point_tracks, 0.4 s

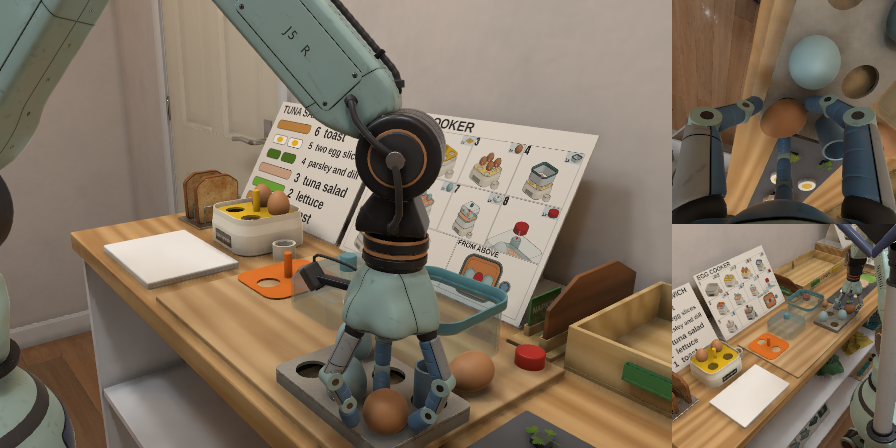R 47 179 587, -4 96 27, 88 -9 46, 55, tips 0 -35 146, 31 17 146, -31 18 146. Base. Camera 395, 0 -96 -30
0: (391.0, 290.9, 0.554)
1: (349.7, 412.5, 0.569)
2: (413.7, 394.9, 0.604)
3: (0.000, -0.035, 0.146)
4: (0.031, 0.017, 0.146)
5: (-0.031, 0.018, 0.146)
base: (0.000, 0.000, 0.000)

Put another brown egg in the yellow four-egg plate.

0: (383.0, 309.5, 0.520)
1: (348.9, 419.4, 0.569)
2: (416.1, 391.5, 0.595)
3: (0.000, -0.036, 0.146)
4: (0.031, 0.018, 0.146)
5: (-0.032, 0.018, 0.146)
